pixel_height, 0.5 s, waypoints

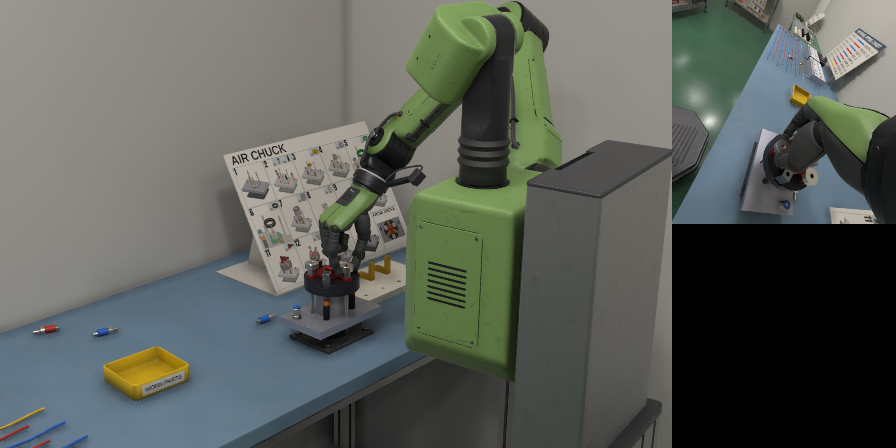R 16 631 1624, 1 100 -1, -84 0 -55, 10, tips 14 30 124, 16 65 125, 7 45 69, -10 42 61. Base. Camera 778, 0 32 95, 100 0 0

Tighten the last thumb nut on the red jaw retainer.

R346264148500499500504t489499500i511501500m500500498r500500499 B500500499
